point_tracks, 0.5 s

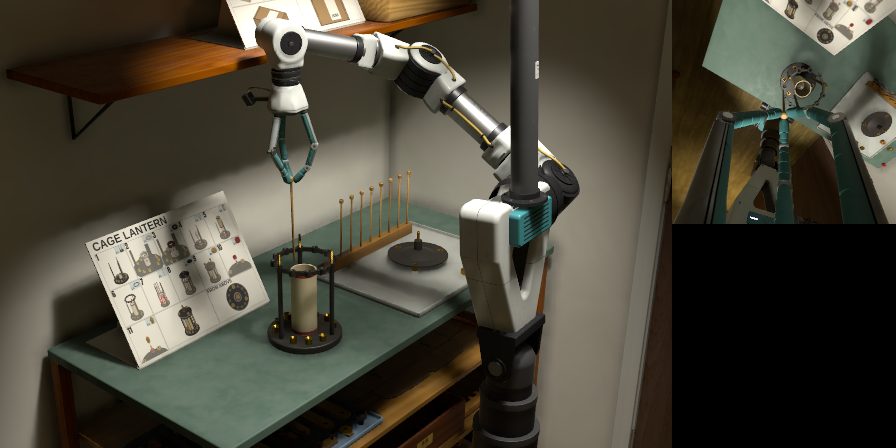R -95 -99 2023, 3 93 38, 61 -32 72, 6, tips 0 -10 199, 9 5 199, -7 5 199. Base. Camera 1108, 0 -92 -38
0: (287.5, 121.5, 1.978)
1: (286.3, 178.0, 2.014)
2: (294.3, 174.5, 2.033)
3: (0.000, -0.010, 0.199)
4: (0.009, 0.005, 0.199)
5: (-0.007, 0.005, 0.199)
base: (0.000, 0.000, 0.000)

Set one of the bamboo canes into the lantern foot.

0: (286.9, 127.5, 1.984)
1: (285.9, 183.5, 2.021)
2: (292.9, 180.5, 2.038)
3: (0.000, 0.003, 0.194)
4: (-0.008, -0.006, 0.191)
5: (0.009, -0.005, 0.191)
